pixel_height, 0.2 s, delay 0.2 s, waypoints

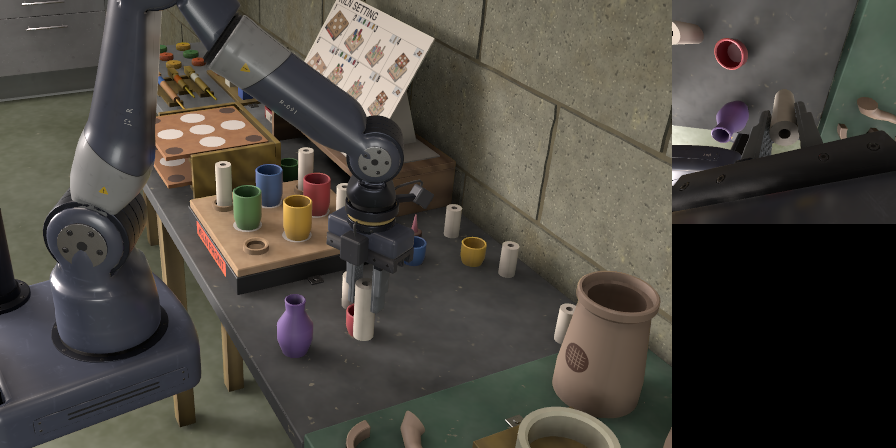R 61 627 908, 0 100 0, 78 0 -63, 28. Base. Camera 760, 1 49 87, 100 -3 0

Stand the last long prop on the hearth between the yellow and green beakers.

R333247171500479500495
